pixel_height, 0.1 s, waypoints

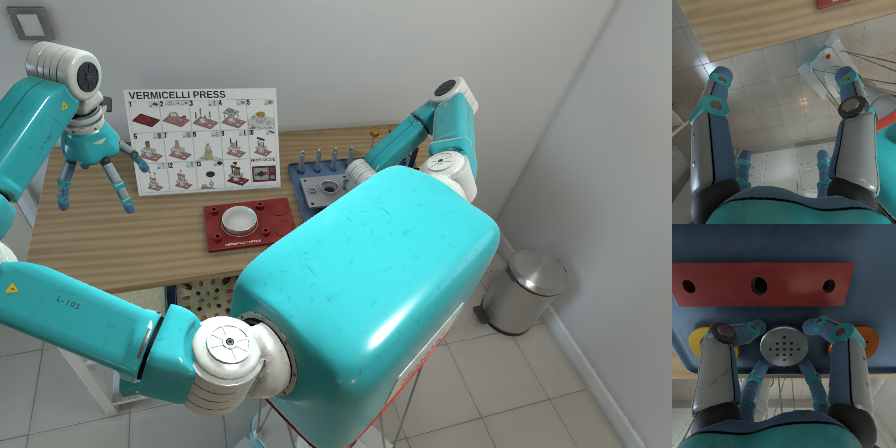R 155 954 862, 0 100 2, 87 1 -49, 57, tips 0 -35 123, 35 0 123, 0 35 123, -35 0 123. L -338 564 571, 0 100 0, 67 0 74, 126, tips 0 73 123, 73 0 123, 0 -73 123, -73 0 123. Base. Camera 973, 9 73 68, 99 -12 0

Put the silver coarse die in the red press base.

R349229019500500500488t500507500i494500500m500494500r506500500 L105184409 B501500500
